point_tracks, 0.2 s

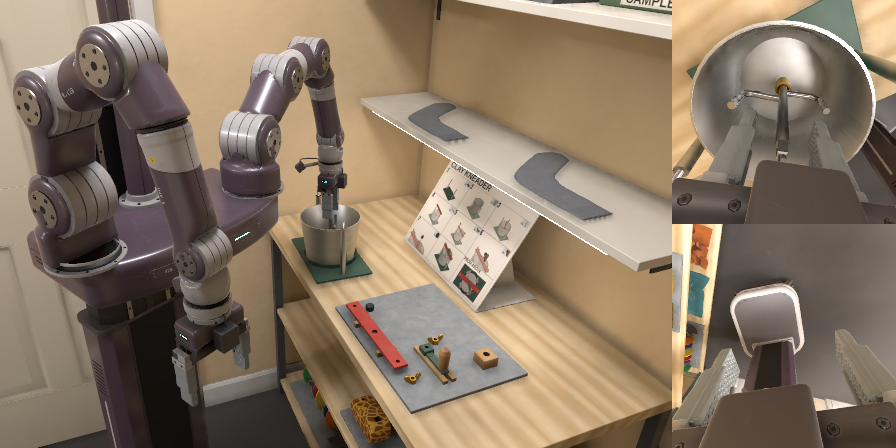R -188 240 896, -1 89 45, -63 35 -69, 94. L -16 -41 1666, 0 89 45, -28 43 -86, 52. Base. Camera 882, 1 -89 -45
0: (208.6, 313.2, 0.841)
1: (242.5, 357.4, 0.935)
2: (185.9, 396.0, 0.856)
10: (329.4, 170.6, 1.612)
11: (326.0, 214.1, 1.635)
12: (332.9, 204.1, 1.696)
base: (0.000, 0.000, 0.000)

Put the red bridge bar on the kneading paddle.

0: (208.4, 313.5, 0.841)
1: (242.3, 357.6, 0.935)
2: (185.7, 396.4, 0.856)
10: (330.0, 160.4, 1.591)
11: (326.2, 204.7, 1.614)
12: (333.6, 195.0, 1.675)
